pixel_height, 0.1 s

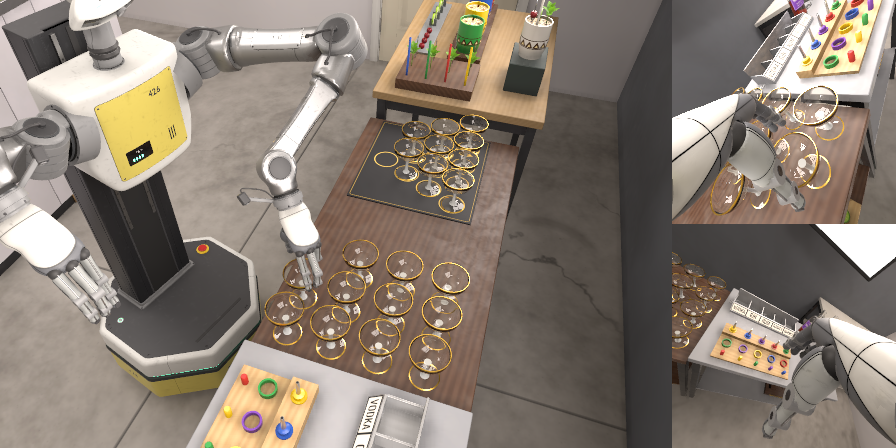R -388 641 489, 0 100 0, 82 0 -57, 104, tips 9 -10 133, 25 112 135, 7 113 135, -11 113 131. L -84 920 755, 0 100 0, -51 0 86, 101, tips 9 8 134, 26 -110 135, 7 -110 135, -11 -44 71. Base. Camera 1043, 0 72 69, 100 0 0

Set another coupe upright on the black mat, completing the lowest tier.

R082284402500500500500 L299270108499499501489t501493500i500508500m500507500r500500499
